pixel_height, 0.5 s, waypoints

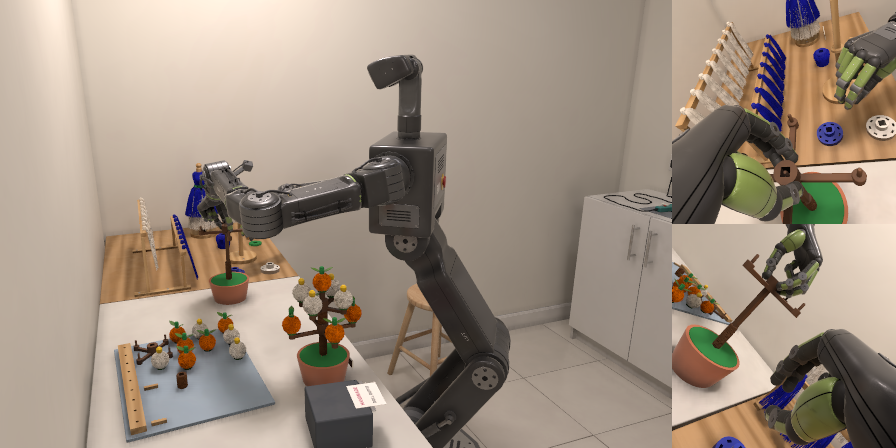R -290 579 1774, -43 78 -45, -40 -61 -68, 20, tips 15 29 124, 24 64 126, 7 65 125, -10 40 66, -22 39 60. L -325 489 1589, 23 95 21, 64 1 -77, 18, tips 15 -29 124, 24 -61 125, 6 -64 125, -10 -43 56, -22 -42 51. Base. Camera 721, 0 29 96, 100 1 0

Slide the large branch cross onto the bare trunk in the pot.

R248234142500500500499i500499500m500500500r500500500l500500500 L226242175499501499486t501485495i499505498m500509496r500500500l500500500
